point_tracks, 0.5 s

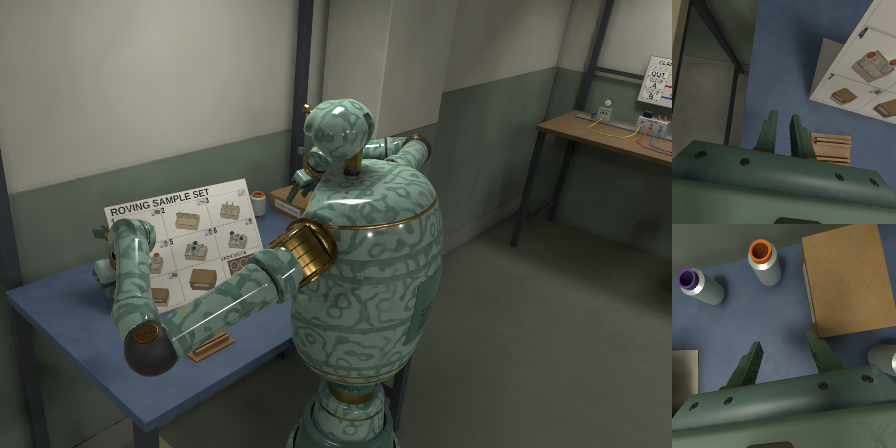R -131 -95 2000, -45 62 64, 63 -28 72, 62. L -502 152 1345, -42 59 69, 72 -25 65, 18. Base. Camera 937, 9 -89 -44
0: (311.4, 170.9, 1.923)
1: (288.0, 198.1, 1.970)
2: (304.5, 192.1, 2.029)
10: (123.8, 260.8, 1.262)
11: (122.7, 287.0, 1.357)
12: (106.7, 292.3, 1.333)
base: (0.000, 0.000, 0.000)

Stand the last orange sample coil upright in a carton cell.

0: (301.3, 167.7, 1.944)
1: (275.8, 194.6, 1.984)
2: (295.6, 187.4, 2.057)
10: (123.9, 260.7, 1.262)
11: (122.7, 286.9, 1.357)
12: (106.7, 292.2, 1.333)
